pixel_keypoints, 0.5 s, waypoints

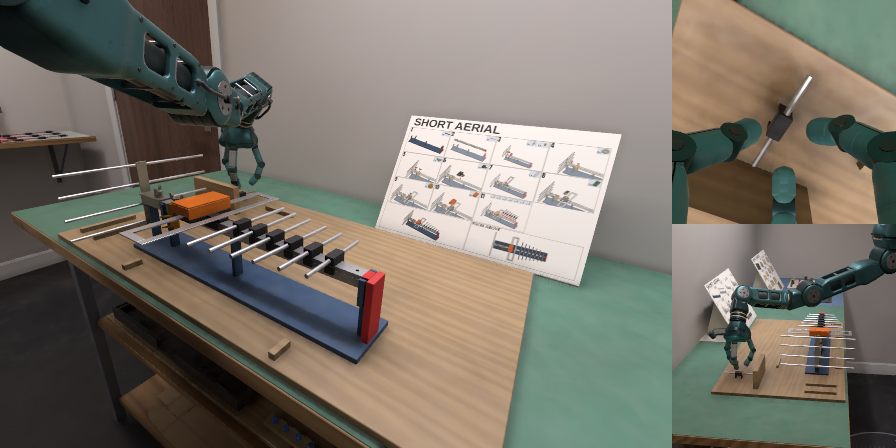R -260 -119 900, -5 92 38, 82 26 -52, 38, tips 0 -27 152, 24 14 153, -24 14 152. Base. Camera 315, 5 -92 -38

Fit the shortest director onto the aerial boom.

R402373505t500500500i501500499m500500500 B500500500
